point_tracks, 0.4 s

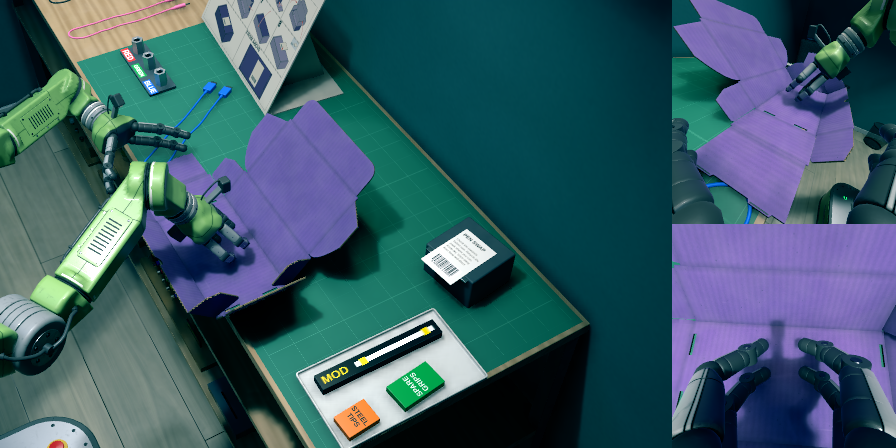R -200 29 1613, 42 36 83, 58 60 -55, 32, tips 19 -24 146, 18 24 146, -18 25 147, -18 -24 146. L -362 -116 1707, 76 61 -22, -57 46 -68, 126, tips 18 101 127, 18 -102 129, -18 -102 129, -18 101 129. Base. Camera 2033, 0 -68 -73
0: (192.8, 215.0, 1.514)
1: (221.4, 230.3, 1.628)
2: (235.5, 247.1, 1.599)
3: (0.019, -0.024, 0.146)
4: (0.018, 0.024, 0.146)
5: (-0.018, 0.025, 0.147)
6: (-0.018, -0.024, 0.146)
10: (111.0, 129.1, 1.734)
11: (126.0, 180.3, 1.657)
12: (178.7, 150.0, 1.757)
13: (0.018, 0.101, 0.127)
14: (0.018, -0.102, 0.129)
15: (-0.018, -0.102, 0.129)
16: (-0.018, 0.101, 0.129)
base: (0.000, 0.000, 0.000)

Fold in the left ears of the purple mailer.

0: (192.4, 222.0, 1.524)
1: (220.0, 237.5, 1.639)
2: (233.9, 254.4, 1.610)
5: (-0.018, 0.018, 0.147)
6: (-0.018, -0.030, 0.148)
10: (99.5, 138.1, 1.746)
11: (109.1, 196.0, 1.682)
12: (166.4, 158.7, 1.757)
14: (0.018, -0.103, 0.128)
15: (-0.018, -0.103, 0.128)
16: (-0.018, 0.102, 0.129)
